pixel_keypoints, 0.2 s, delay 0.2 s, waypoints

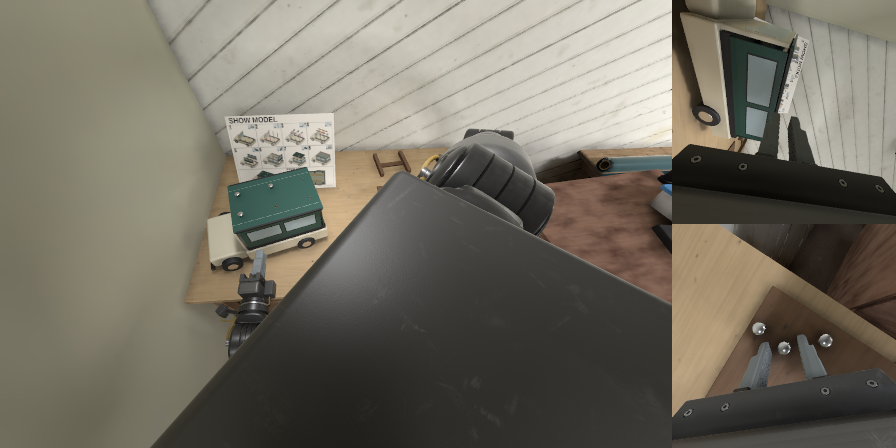R 535 -150 1000, 24 27 93, 76 55 -36, 36. L -203 88 622, -7 -80 59, -3 -59 -81, 13. Base. Head -52 57. Camera 788, 0 -54 -84

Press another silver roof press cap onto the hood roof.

R629428500615442500627452500 L420613500423542502426551501 B501500500 E500500
